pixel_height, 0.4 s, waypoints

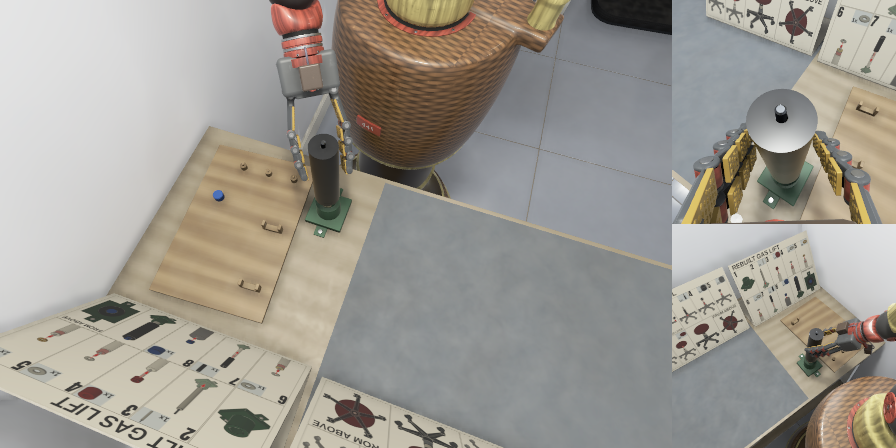R -27 570 364, 16 73 -67, -97 0 -23, 63. Camera 752, -1 92 40, 100 1 0

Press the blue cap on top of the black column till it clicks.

R320151197
